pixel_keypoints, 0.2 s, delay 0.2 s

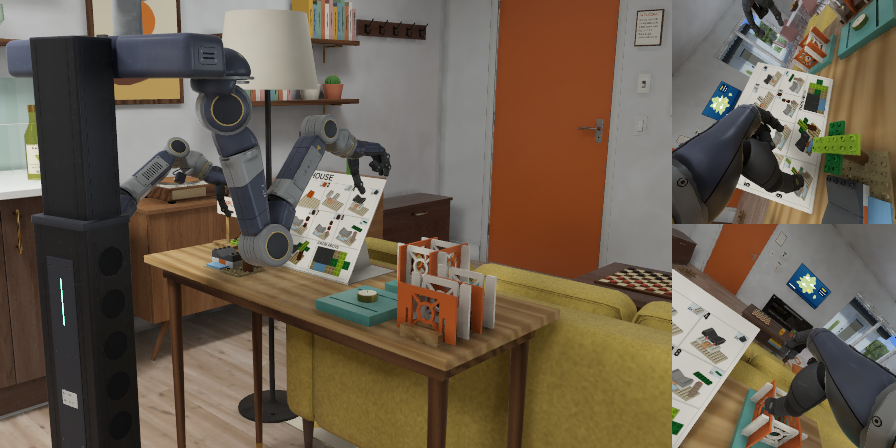R 92 -111 1761, 32 82 48, 65 -55 52, 70, tips 14 4 124, 24 90 125, 6 89 125, -10 41 66, -22 39 59. L -261 -43 1942, 34 83 44, -94 26 23, 49, tips 15 -3 124, 14 -91 125, 6 -44 74, -10 -40 66, -21 -39 59. Base. Camera 523, 0 -98 -20

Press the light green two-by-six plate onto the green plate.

R521371500525446501545420499t500500500i500500500m500500500l500500500 L380414510387474510411459519t500500500i500500500m500500500r500500500l500500500
